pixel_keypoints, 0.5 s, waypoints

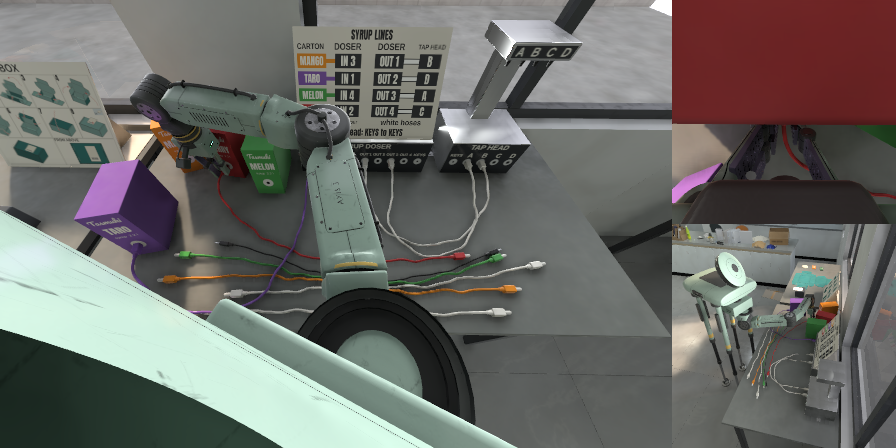R -353 -169 689, 5 35 93, 98 16 -11, 15. Base. Head 24 57. Camera 548, 0 -55 -84

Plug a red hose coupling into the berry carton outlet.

R364373513384413511391414513 B500500500 E501499
